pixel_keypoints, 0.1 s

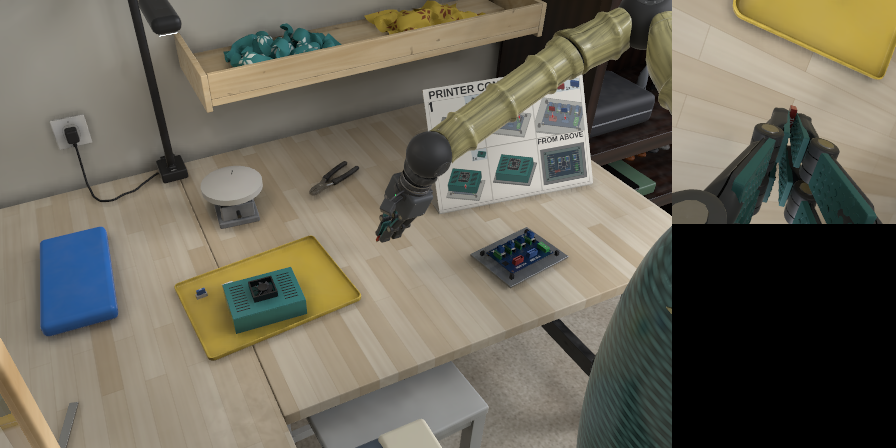R 115 15 1356, -25 62 74, -47 -75 47, 4. Camera 958, -4 -78 -62

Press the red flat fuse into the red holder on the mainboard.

R597452500580511502575501500
